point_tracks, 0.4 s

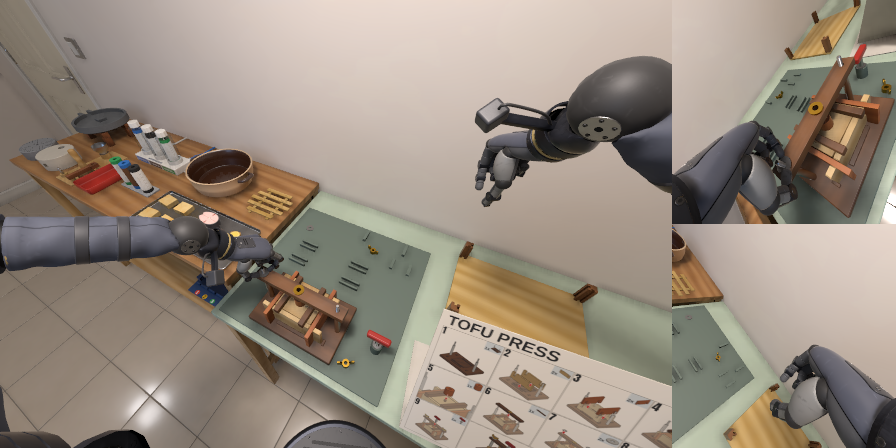R 266 -59 458, 0 69 72, 10 -72 69, 17, tips 15 24 124, 15 69 125, 6 43 74, -10 40 66, -22 39 60. L -181 126 647, 0 69 72, -85 38 -36, 10, tips 18 -29 107, 18 -64 108, 6 -44 64, -10 -41 58, -22 -41 53. Base. Camera 1513, 0 -69 -72
0: (517.7, 125.5, 0.371)
1: (486.1, 196.8, 0.445)
2: (480.1, 183.9, 0.471)
3: (0.015, 0.024, 0.124)
4: (0.015, 0.069, 0.125)
5: (0.006, 0.043, 0.074)
6: (-0.010, 0.040, 0.066)
7: (-0.022, 0.039, 0.060)
10: (252.3, 242.4, 0.560)
11: (257.9, 275.2, 0.641)
12: (269.2, 269.9, 0.652)
13: (0.018, -0.029, 0.107)
14: (0.018, -0.064, 0.108)
15: (0.006, -0.044, 0.064)
16: (-0.010, -0.041, 0.058)
17: (-0.022, -0.041, 0.053)
base: (0.000, 0.000, 0.000)

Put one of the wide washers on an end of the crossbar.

0: (517.7, 125.6, 0.371)
1: (486.2, 196.7, 0.446)
2: (480.2, 184.0, 0.471)
3: (0.015, 0.025, 0.124)
4: (0.016, 0.069, 0.125)
5: (0.007, 0.043, 0.075)
7: (-0.021, 0.039, 0.060)
10: (252.0, 241.5, 0.558)
11: (256.8, 274.9, 0.638)
12: (269.8, 268.8, 0.651)
13: (0.018, -0.025, 0.108)
14: (0.018, -0.067, 0.108)
15: (0.006, -0.045, 0.064)
16: (-0.011, -0.042, 0.058)
17: (-0.021, -0.041, 0.052)
